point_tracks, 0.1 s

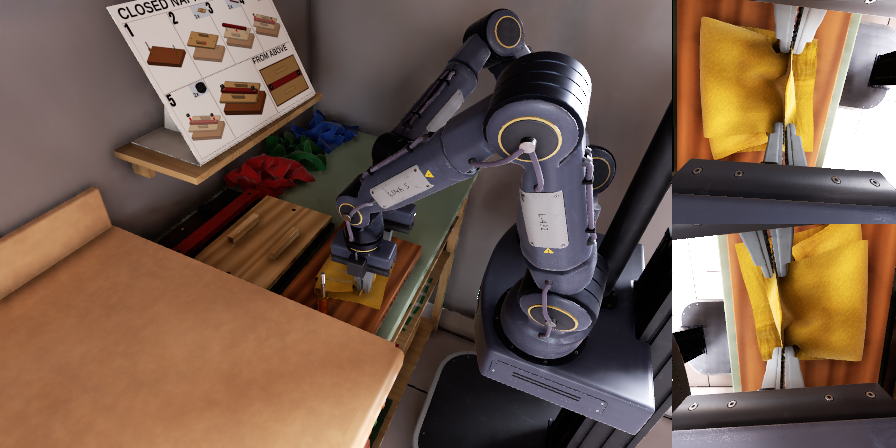R 96 60 953, -7 86 50, -92 -25 31, 2. L 55 118 877, 5 70 71, 92 24 -31, 3. Base. Camera 680, 1 -79 -61
0: (387.1, 201.4, 0.893)
1: (384.8, 252.7, 0.950)
2: (374.9, 249.9, 0.956)
10: (362.5, 242.3, 0.791)
11: (368.5, 285.0, 0.873)
12: (357.5, 281.6, 0.880)
base: (0.000, 0.000, 0.000)

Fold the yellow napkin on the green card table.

0: (387.7, 192.0, 0.882)
1: (385.1, 244.7, 0.937)
2: (374.9, 241.8, 0.945)
10: (361.7, 232.3, 0.780)
11: (367.3, 276.3, 0.862)
12: (356.9, 272.9, 0.869)
